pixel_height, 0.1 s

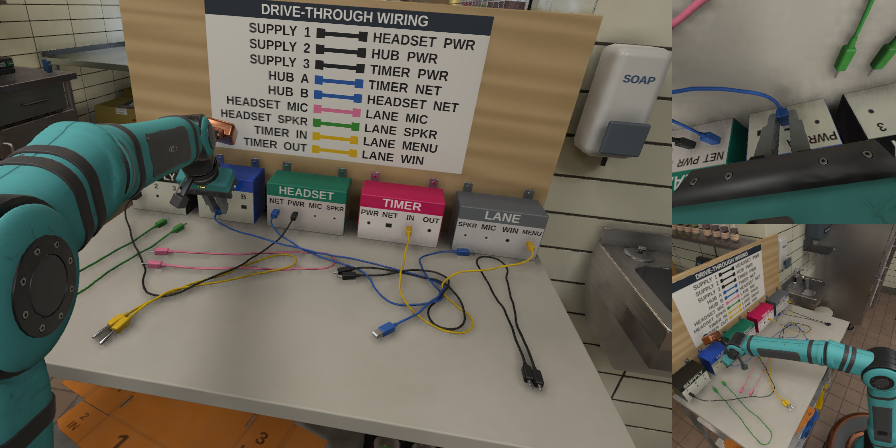R -240 434 895, 8 86 50, -99 0 16, 15. Base. Camera 490, 3 46 89, 100 -6 0

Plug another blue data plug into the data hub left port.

R219206056500500500485 B500500500
